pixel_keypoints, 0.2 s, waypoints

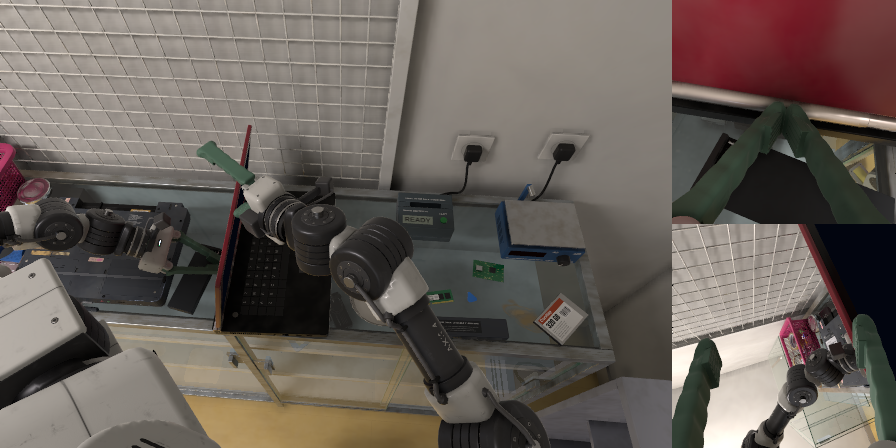R -188 -72 731, -67 -37 64, 27 68 68, 124. L -267 95 971, 83 32 47, -2 85 -53, 0. Camera 1850, -1 -53 -85

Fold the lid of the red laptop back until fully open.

R453485499393399504429497502 L322524470375554473377542474
